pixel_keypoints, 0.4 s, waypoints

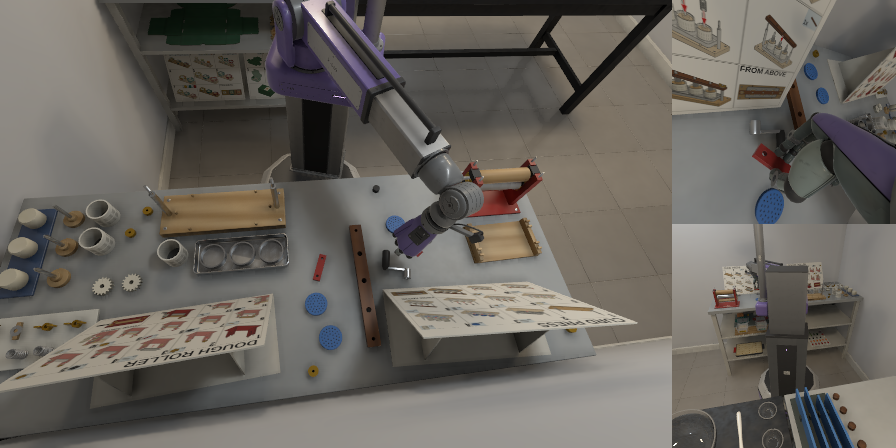R 196 54 832, 8 7 99, -73 68 1, 15, tips 16 31 121, 23 61 122, 6 61 123, -7 29 64, -17 31 57. Base. Camera 1705, 7 -43 -90

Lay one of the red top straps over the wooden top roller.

R624515503607502503605514504t501514495i499493499m500493497r500500499l500500501 B500500500
